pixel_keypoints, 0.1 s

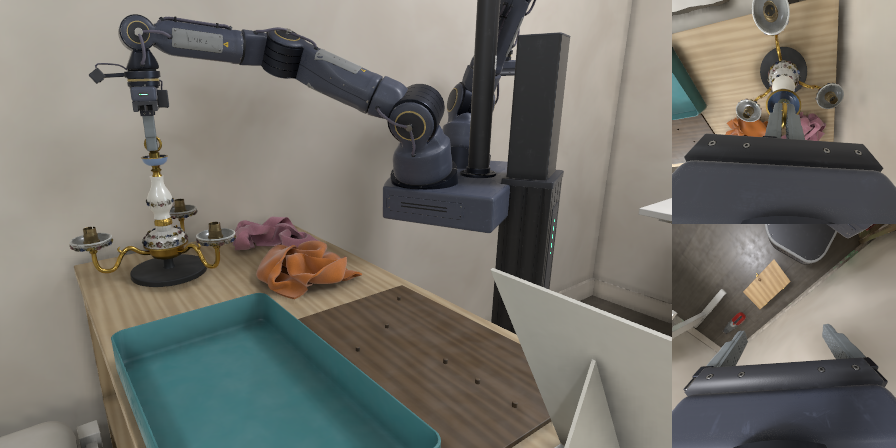R 536 -413 1587, 2 96 29, -100 1 4, 110. L -398 -172 1037, 2 96 30, -30 -28 91, 6. Base. Camera 430, -2 -96 -29

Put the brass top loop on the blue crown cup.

R662256500 L309296501317381498317382504 B500500500
